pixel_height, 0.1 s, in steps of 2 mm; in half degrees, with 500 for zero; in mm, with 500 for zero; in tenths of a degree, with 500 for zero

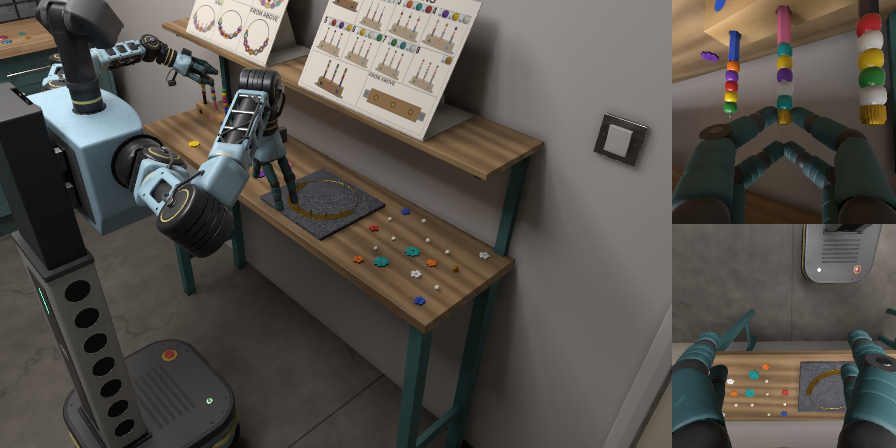R -139 635 1011, 0 100 0, -67 0 74, 112, tips 19 -66 131, 19 66 131, -19 66 131, -19 -66 131. L -419 735 1887, 85 50 19, -22 1 97, 8, tips 18 12 131, 19 -12 131, -19 -6 129, -19 6 129. Base. Camera 1706, 0 58 81, 100 -1 0

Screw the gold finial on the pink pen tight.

R267187536500500500500m500500500r500500500 L212075487501514497502t500502500i500498500m500498500r500502500 B500500500
